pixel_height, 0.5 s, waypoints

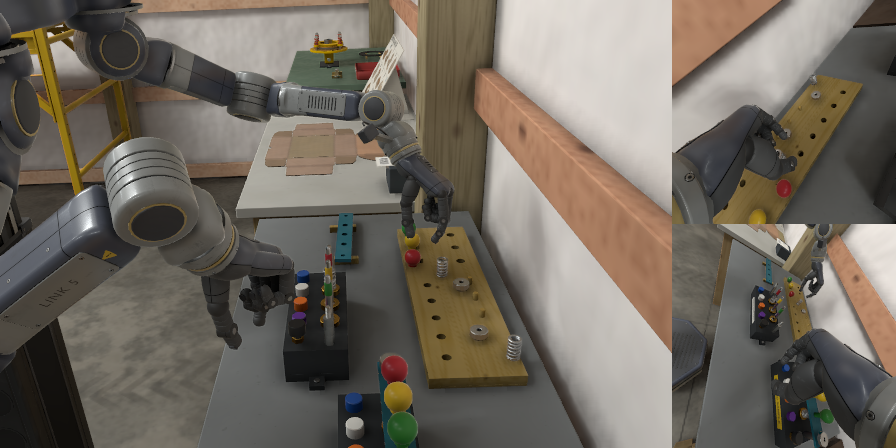R -115 385 556, 0 100 0, 48 0 88, 17, tips 15 24 124, 15 69 125, 7 43 74, -10 40 66, -21 39 59. L 135 479 957, -13 97 -21, -86 0 50, 18, tips 15 -24 124, 15 -70 125, 6 -44 74, -10 -40 65, -21 -39 59. Base. Camera 598, -2 43 90, 100 4 0

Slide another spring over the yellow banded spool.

R246325212500500500501t500500500i500500500m500500500l500500500 L442246078500500499501t500500500i500500500m500500499r500500500l500500500
